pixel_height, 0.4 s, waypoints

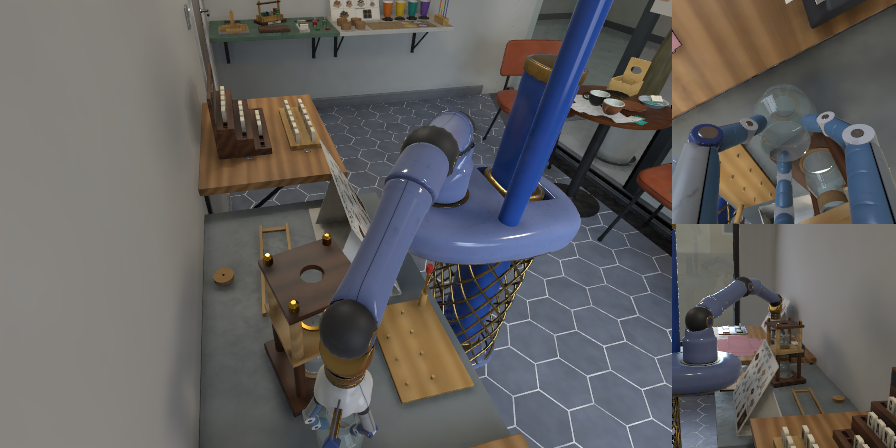R 20 669 289, -1 100 0, -75 0 66, 45, tips 0 -29 146, 27 15 146, -27 16 146. Base. Camera 815, 1 64 77, 100 -2 0

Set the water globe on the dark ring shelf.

R348378254500500500485t500521491i474485487m527484486 B500500500
